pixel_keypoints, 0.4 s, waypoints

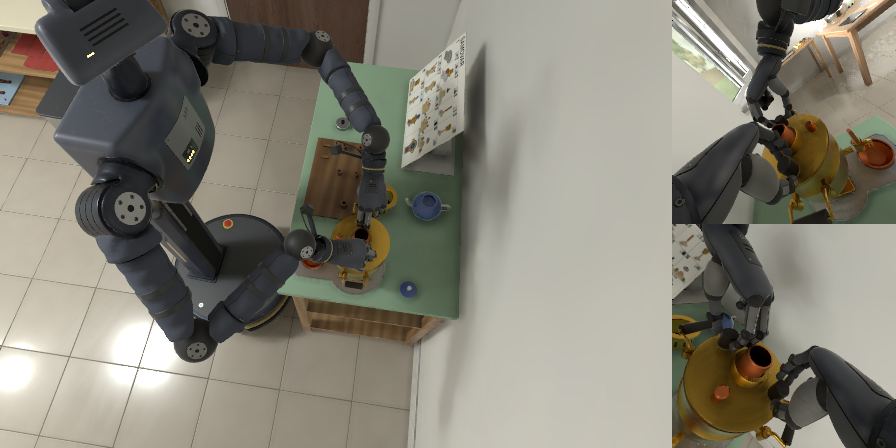R 56 91 1118, 19 38 90, 98 -18 -13, 28, tips 15 26 124, 24 69 125, 6 69 125, -10 43 56, -22 42 51. L 77 -20 1170, -2 58 82, 5 -81 58, 28, tips 14 -26 124, 24 -69 125, 6 -69 125, -10 -43 56, -22 -42 51. Base. Camera 1313, 1 -40 -92

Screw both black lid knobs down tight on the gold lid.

R514534496511558497528541504t500500500i500499500m500500500r500498504l501498503 L525448499521477501530499498t500501500i500501500m500500500r500500502l500500502 B500500500
